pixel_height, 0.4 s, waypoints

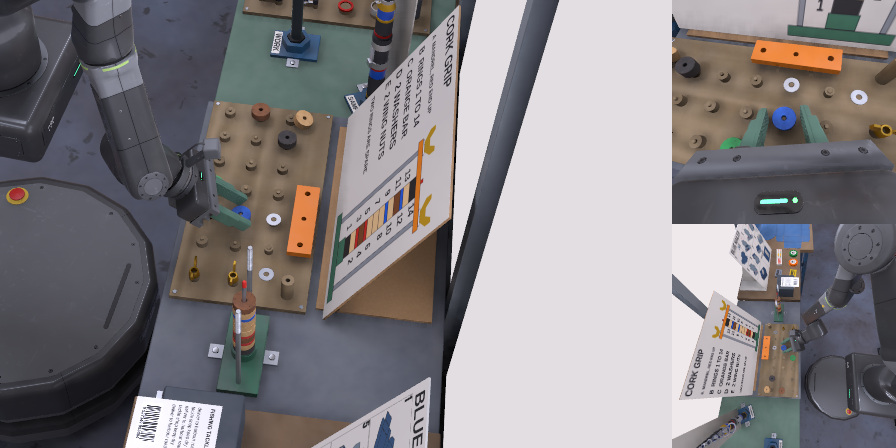R -57 1378 1078, 70 70 11, 16 0 -99, 42. Base. Camera 1402, 6 79 61, 100 -7 0

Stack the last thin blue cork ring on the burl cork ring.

R239209024500500500485 B500500500
